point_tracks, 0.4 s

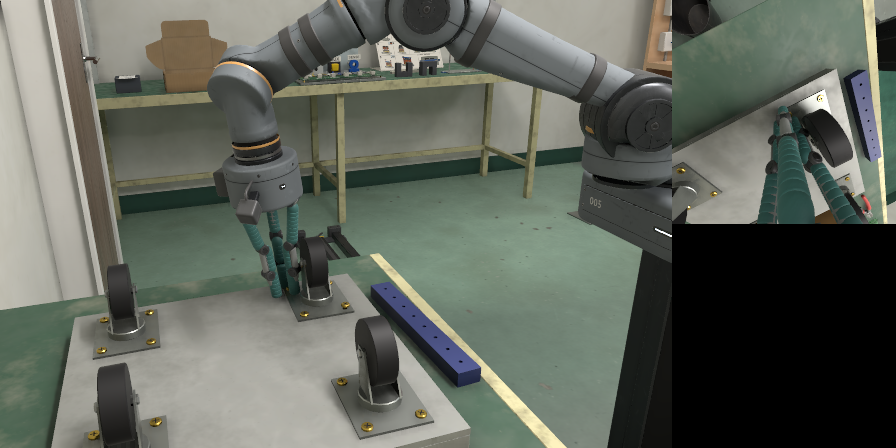R -75 89 863, 13 90 42, 80 -35 48, 15. Base. Camera 1215, -2 -93 -36
0: (268.8, 209.5, 0.812)
1: (273.5, 288.3, 0.855)
2: (293.5, 278.8, 0.872)
base: (0.000, 0.000, 0.000)

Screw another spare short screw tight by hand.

0: (267.2, 208.4, 0.817)
1: (276.6, 285.2, 0.862)
2: (289.5, 280.6, 0.869)
